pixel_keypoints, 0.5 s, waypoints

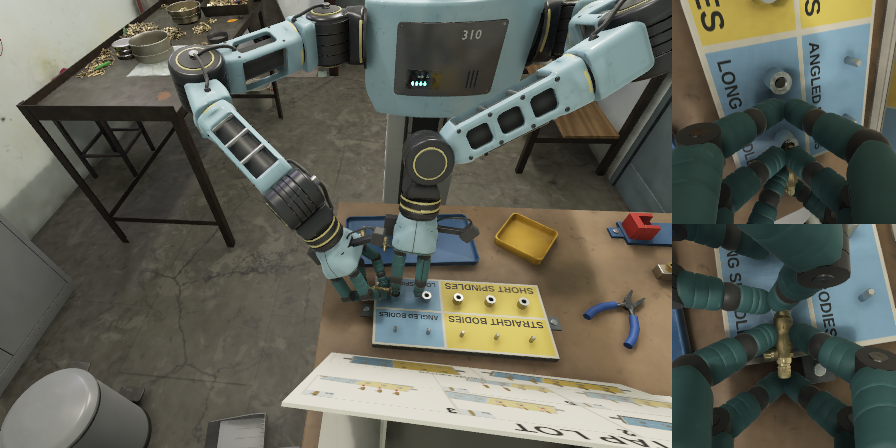R 64 114 625, 56 68 47, -26 68 -68, 5, tips 19 -11 130, 19 10 131, -19 5 130, -19 -5 129. L 121 103 608, -3 90 44, -25 42 -87, 0, tips 19 6 131, 19 -6 131, -19 -6 130, -19 8 130. Base. Camera 567, -6 -67 -74

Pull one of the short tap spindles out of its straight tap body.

R497531505537591501535604507t500521489i500465475m500470477r500530477 L578505525569603524570593523t500498499i500504498m500504499r500496498 B500500500
